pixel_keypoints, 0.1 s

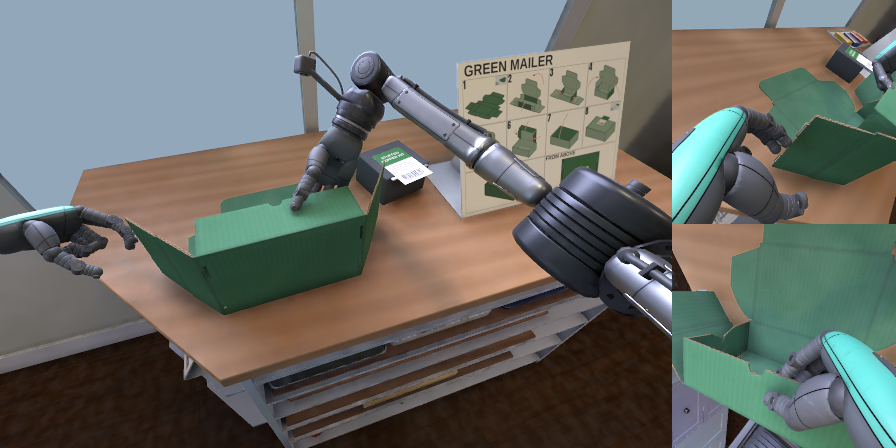R -56 -24 475, -36 84 -40, -30 31 90, 0, tips 22 37 124, 22 51 125, 4 45 122, -12 44 120, -28 49 109. L -344 46 476, 80 56 20, -22 59 -77, 52, tips 15 -13 125, 23 -80 126, 6 -80 125, -10 -40 66, -21 -39 60. Base. Head 0 42. Camera 476, 0 -69 -72

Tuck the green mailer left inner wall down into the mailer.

R492393511465479515463484515t497526488i498487494m500498499r500500500l500500500 L192515456258604452296545460t500500500i500500500m500499501r500500500l500500500 B500500500 E500499
